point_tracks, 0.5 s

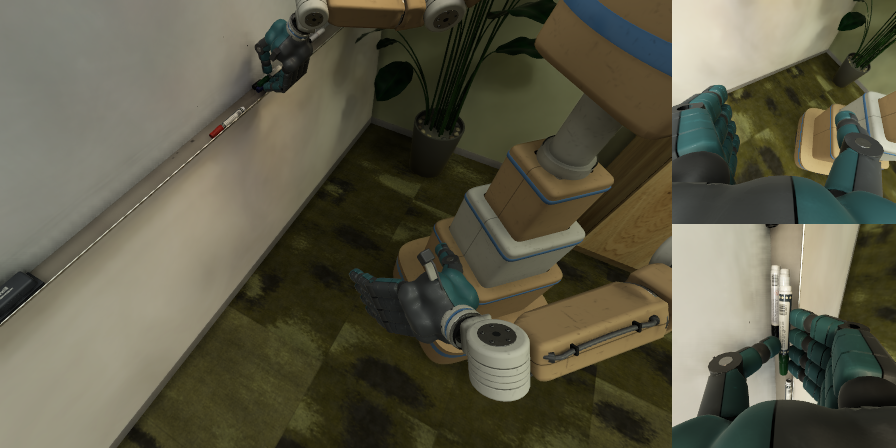R -188 -449 1004, -50 20 84, 70 67 25, 10, tips 0 -17 177, 43 18 182, 14 18 182, -14 18 182, -43 18 182. L 137 98 671, -24 -26 93, 88 -46 10, 155, tips 0 92 181, 43 -89 184, 14 -89 184, -14 -89 184, -43 -89 184. Camera 1478, 1 -57 -82
0: (286.9, 45.4, 0.903)
1: (268.0, 67.7, 1.000)
2: (275.4, 75.4, 1.008)
3: (0.000, -0.017, 0.177)
4: (0.043, 0.018, 0.182)
5: (0.014, 0.018, 0.182)
6: (-0.014, 0.018, 0.182)
7: (-0.043, 0.018, 0.182)
10: (436.0, 301.7, 0.559)
11: (442.0, 252.0, 0.680)
12: (365.7, 293.8, 0.662)
13: (0.000, 0.092, 0.181)
14: (0.043, -0.089, 0.184)
15: (0.014, -0.089, 0.184)
16: (-0.014, -0.089, 0.184)
17: (-0.043, -0.089, 0.184)

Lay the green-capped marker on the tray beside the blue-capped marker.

0: (274.3, 53.8, 0.873)
1: (260.8, 81.0, 0.976)
2: (266.2, 85.9, 0.979)
3: (0.000, -0.006, 0.172)
4: (0.043, 0.012, 0.180)
5: (0.014, 0.010, 0.179)
6: (-0.014, 0.010, 0.179)
7: (-0.043, 0.010, 0.179)
10: (436.0, 301.8, 0.559)
11: (442.0, 252.1, 0.680)
12: (365.9, 293.8, 0.662)
14: (0.043, -0.090, 0.184)
15: (0.014, -0.088, 0.184)
16: (-0.014, -0.088, 0.184)
17: (-0.043, -0.088, 0.184)
